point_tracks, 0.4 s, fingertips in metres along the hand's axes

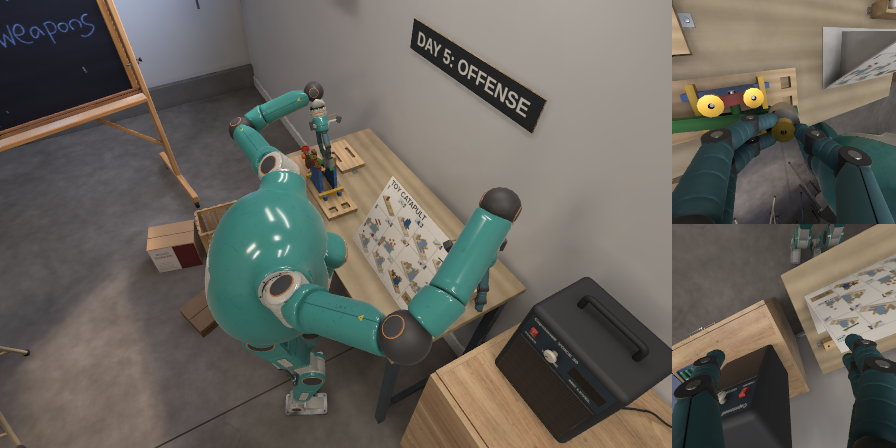R 306 122 924, 0 66 75, -9 -75 66, 126, tips 0 -75 146, 12 74 147, -12 74 147. L -34 -271 1550, 20 89 42, 24 37 -90, 17, tips 0 19 145, 12 -15 146, -12 -15 146. Base. Camera 1204, -1 -66 -75
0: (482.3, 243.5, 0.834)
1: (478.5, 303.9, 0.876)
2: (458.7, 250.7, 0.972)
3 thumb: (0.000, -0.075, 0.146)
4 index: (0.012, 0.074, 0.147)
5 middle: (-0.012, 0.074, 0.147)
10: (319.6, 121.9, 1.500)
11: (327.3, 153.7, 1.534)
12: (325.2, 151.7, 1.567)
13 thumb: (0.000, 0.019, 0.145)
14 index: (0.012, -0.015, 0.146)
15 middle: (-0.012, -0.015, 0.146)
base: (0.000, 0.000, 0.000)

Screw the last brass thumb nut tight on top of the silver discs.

0: (482.4, 243.5, 0.834)
1: (478.6, 303.8, 0.877)
2: (458.8, 250.7, 0.973)
10: (320.0, 122.0, 1.501)
11: (324.4, 153.8, 1.544)
12: (328.1, 152.0, 1.558)
13 thumb: (0.000, 0.008, 0.142)
14 index: (0.012, -0.009, 0.144)
15 middle: (-0.012, -0.008, 0.143)
